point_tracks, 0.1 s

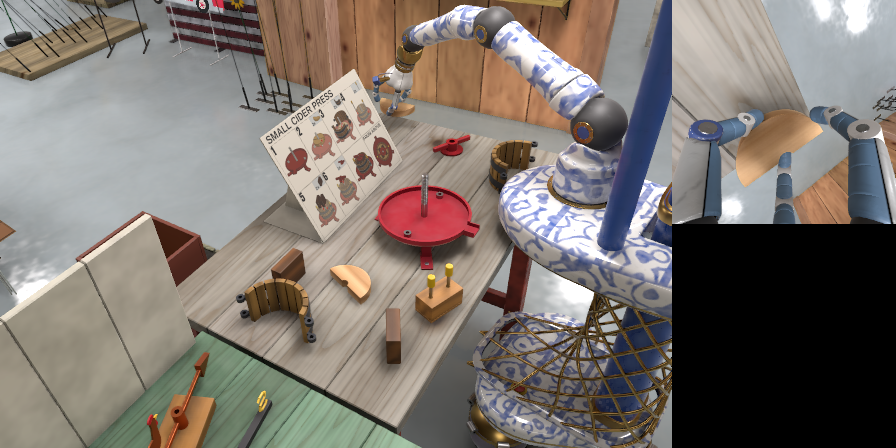R 171 -385 1819, -22 59 78, 2 -80 60, 58, tips 0 -35 147, 36 21 147, -30 18 147. Base. Camera 914, -8 -78 -62
0: (399.7, 73.7, 1.726)
1: (388.7, 111.6, 1.796)
2: (387.7, 95.3, 1.843)
3: (0.000, -0.035, 0.147)
4: (0.036, 0.021, 0.147)
5: (-0.030, 0.018, 0.147)
base: (0.000, 0.000, 0.000)

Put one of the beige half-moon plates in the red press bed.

0: (405.1, 71.4, 1.695)
1: (396.6, 108.7, 1.771)
2: (391.5, 94.8, 1.807)
3: (0.000, -0.024, 0.144)
5: (-0.018, 0.004, 0.142)
